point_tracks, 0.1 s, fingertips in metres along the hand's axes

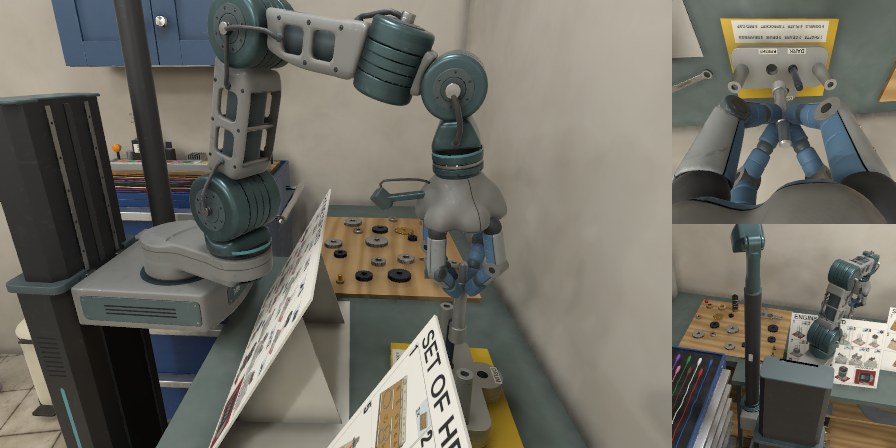R 174 78 562, 16 90 41, 77 -38 52, 11, tips 0 -16 157, 15 0 157, 0 13 157, -15 0 157. Base. Camera 1292, 0 -93 -36
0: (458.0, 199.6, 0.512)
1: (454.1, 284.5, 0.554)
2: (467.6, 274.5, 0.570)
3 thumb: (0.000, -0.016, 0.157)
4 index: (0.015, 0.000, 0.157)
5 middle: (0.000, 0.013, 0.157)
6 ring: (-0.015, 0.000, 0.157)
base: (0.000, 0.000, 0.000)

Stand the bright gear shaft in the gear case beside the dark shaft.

0: (455.4, 231.2, 0.517)
1: (454.2, 311.2, 0.561)
2: (463.0, 304.3, 0.572)
3 thumb: (0.000, -0.001, 0.148)
4 index: (-0.009, 0.000, 0.143)
5 middle: (-0.001, -0.011, 0.142)
6 ring: (0.004, -0.001, 0.146)
